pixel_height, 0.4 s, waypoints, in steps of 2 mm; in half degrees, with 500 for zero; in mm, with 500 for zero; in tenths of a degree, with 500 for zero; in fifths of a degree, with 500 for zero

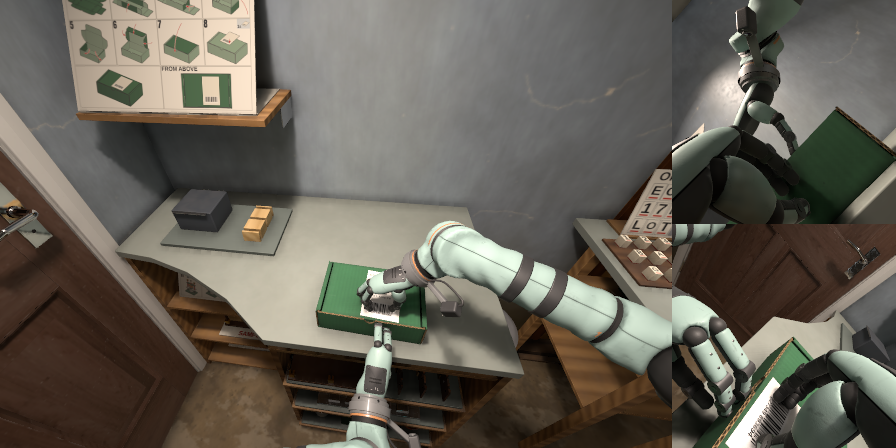R 81 492 304, 0 100 1, -98 0 19, 32, tips 10 18 104, 17 61 105, 3 64 105. L 80 529 259, 16 50 85, -9 86 -49, 13, tips 13 -26 104, 18 -52 105, 3 -52 105. Base. Head 8 34. Camera 1368, -1 66 75, 100 2 0

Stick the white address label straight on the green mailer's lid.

R380310435499500500496t503502500i500498500m500497500 L381336419500500500501t500500500i500500500m500500500 B500500500
